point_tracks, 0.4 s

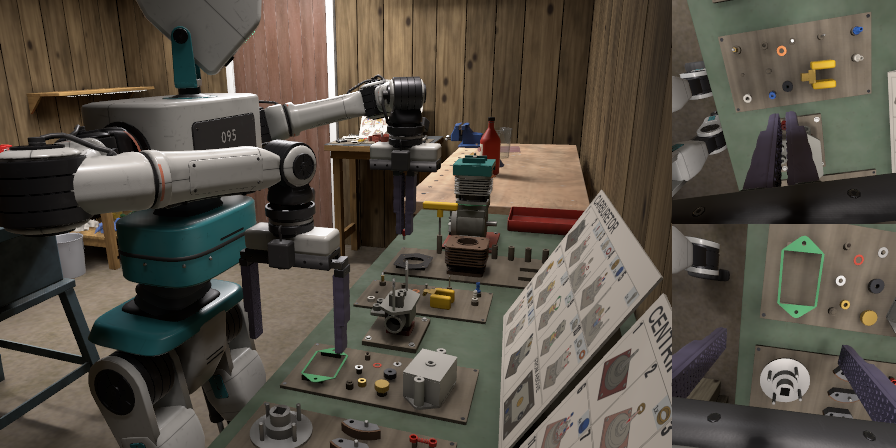R -58 166 811, 3 96 28, 93 8 -36, 128. L 136 7 1080, 3 96 29, 93 8 -35, 6. Base. Camera 480, -3 -96 -28
0: (292.1, 258.7, 0.777)
1: (252.7, 327.4, 0.837)
2: (342.7, 342.2, 0.784)
10: (404.2, 166.9, 1.046)
11: (410.1, 227.1, 1.075)
12: (397.1, 226.0, 1.085)
base: (0.000, 0.000, 0.000)

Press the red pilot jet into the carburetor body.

0: (292.2, 258.7, 0.777)
1: (252.7, 327.2, 0.837)
2: (342.7, 342.3, 0.784)
10: (403.4, 183.9, 0.969)
11: (408.5, 248.2, 0.999)
12: (397.7, 247.2, 1.006)
